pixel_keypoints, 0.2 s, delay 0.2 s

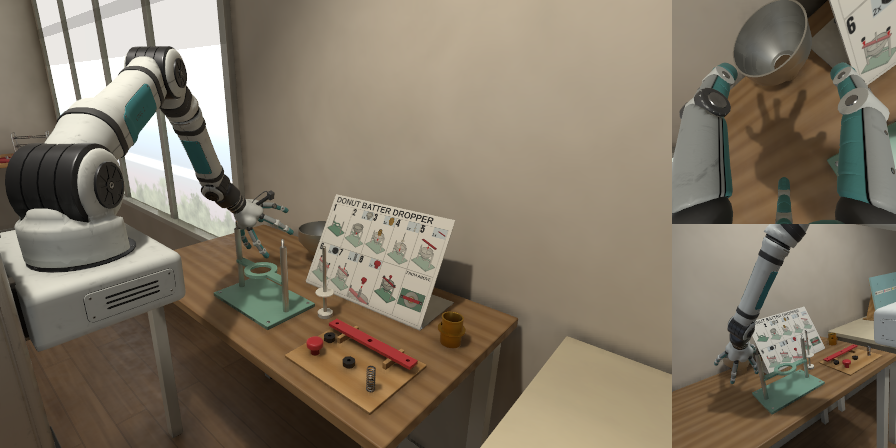R -220 26 1371, 51 54 67, -53 81 -24, 158, tips 0 -90 147, 85 -28 147, 53 73 147, -53 73 147, -85 -28 147. Base. Camera 609, -1 -95 -32

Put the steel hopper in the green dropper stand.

R417461511458462500425524510 B500500500
